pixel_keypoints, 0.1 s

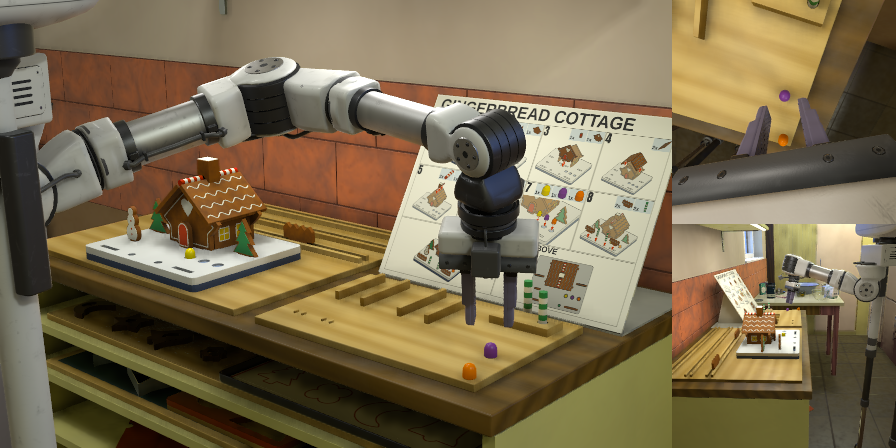R 185 108 1286, 8 88 48, 97 4 -23, 34. Base. Camera 1360, -2 -97 -26

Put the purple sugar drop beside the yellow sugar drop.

R651509502629636502674640502
